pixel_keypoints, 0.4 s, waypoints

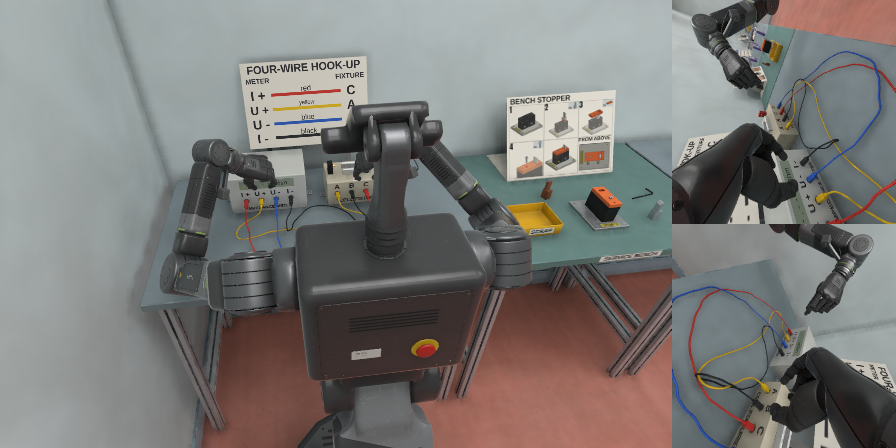R 92 -140 1236, -4 37 93, -99 9 -8, 17, tips 15 24 124, 15 70 125, 6 43 74, -10 40 66, -21 39 59. L -215 -110 1211, -7 32 95, -99 11 -10, 18, tips 15 -24 125, 15 -70 125, 7 -43 74, -10 -40 66, -21 -39 59. Base. Camera 892, -2 -76 -65

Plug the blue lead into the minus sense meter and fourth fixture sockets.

done
